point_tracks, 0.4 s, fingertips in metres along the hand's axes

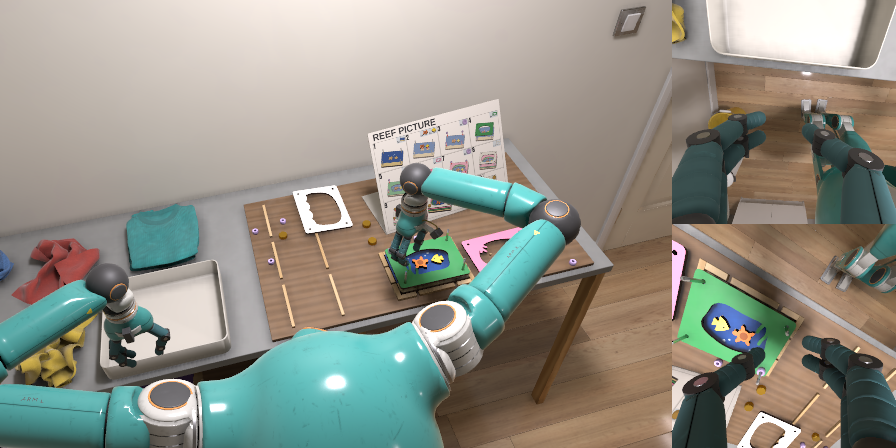R 183 71 1361, 3 72 69, -68 52 -51, 39, tips 0 -29 145, 12 27 146, -12 27 147. L -401 271 1150, 4 71 71, 95 -24 18, 38, tips 0 28 145, 12 -27 147, -12 -27 147. Base. Camera 1174, -4 -71 -71
0: (411.8, 216.5, 1.278)
1: (415.7, 245.2, 1.377)
2: (401.1, 258.3, 1.346)
3 thumb: (0.000, -0.029, 0.145)
4 index: (0.012, 0.027, 0.146)
5 middle: (-0.012, 0.027, 0.147)
10: (126.2, 319.1, 1.065)
11: (157.9, 348.5, 1.155)
12: (129.6, 356.3, 1.145)
13 thumb: (0.000, 0.028, 0.145)
14 index: (0.012, -0.027, 0.147)
15 middle: (-0.012, -0.027, 0.147)
base: (0.000, 0.000, 0.000)

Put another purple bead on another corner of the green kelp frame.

0: (411.9, 216.4, 1.279)
1: (415.9, 245.2, 1.377)
2: (401.2, 258.3, 1.346)
3 thumb: (0.000, -0.030, 0.145)
5 middle: (-0.012, 0.027, 0.146)
10: (126.3, 319.0, 1.065)
11: (158.0, 348.3, 1.156)
12: (129.6, 356.1, 1.145)
14 index: (0.012, -0.027, 0.146)
15 middle: (-0.012, -0.027, 0.146)
base: (-0.006, -0.044, 0.035)
